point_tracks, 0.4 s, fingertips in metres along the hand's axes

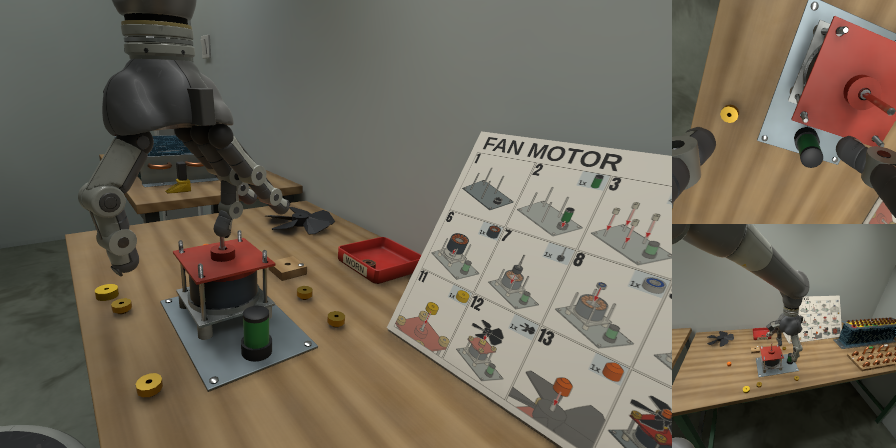R -167 9 422, -3 93 36, 60 -27 75, 93, tips 0 -65 176, 30 121 160, 0 51 178, -30 121 161. Camera 1111, 5 -94 -33
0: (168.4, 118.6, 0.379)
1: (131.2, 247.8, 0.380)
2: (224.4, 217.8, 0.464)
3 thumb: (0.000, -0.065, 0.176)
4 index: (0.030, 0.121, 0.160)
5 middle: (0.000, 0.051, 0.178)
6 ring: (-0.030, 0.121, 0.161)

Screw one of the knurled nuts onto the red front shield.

0: (151.1, 149.4, 0.362)
1: (123.2, 270.6, 0.389)
2: (209.2, 258.7, 0.418)
3 thumb: (0.000, -0.051, 0.176)
4 index: (0.030, 0.124, 0.157)
5 middle: (0.000, 0.033, 0.178)
6 ring: (-0.030, 0.125, 0.157)
